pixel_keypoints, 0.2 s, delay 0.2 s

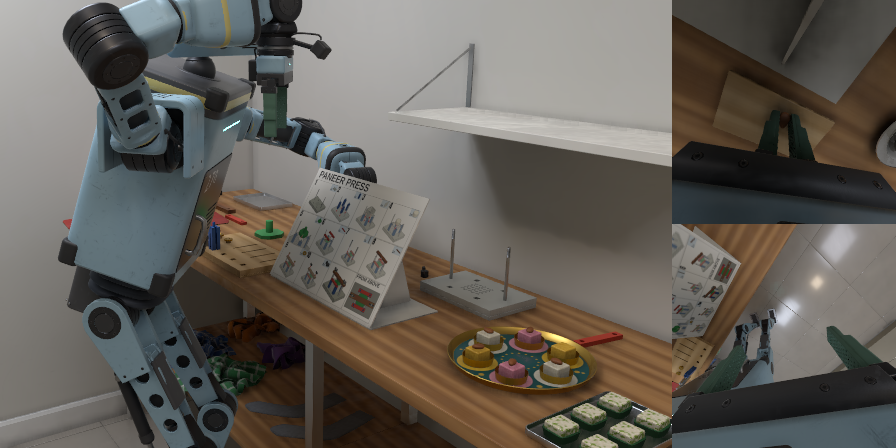R -106 -174 1289, -1 97 26, -7 25 -96, 110. L 58 89 1944, -1 97 25, -76 -17 63, 13. Base. Camera 603, 2 -97 -25

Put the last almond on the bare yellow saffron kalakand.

R439248500 L518441502513505500520508503 B500500500
